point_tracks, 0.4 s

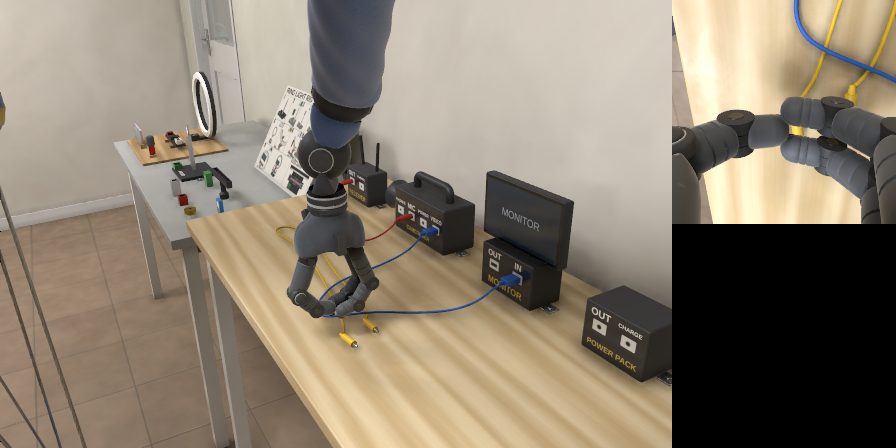R -4 141 949, 5 92 39, 92 -20 35, 0, tips 0 -8 159, 15 7 160, -15 9 160. Base. Camera 558, -5 -92 -40
0: (328.7, 243.1, 0.902)
1: (327.0, 312.3, 0.945)
2: (338.4, 309.2, 0.952)
3: (0.000, -0.008, 0.159)
4: (0.015, 0.007, 0.160)
5: (-0.015, 0.009, 0.160)
base: (0.000, 0.000, 0.000)

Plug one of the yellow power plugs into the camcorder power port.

0: (337.5, 251.8, 0.912)
1: (328.6, 321.7, 0.951)
2: (353.2, 314.9, 0.966)
3: (0.000, -0.024, 0.159)
4: (0.015, 0.023, 0.160)
5: (-0.015, 0.022, 0.160)
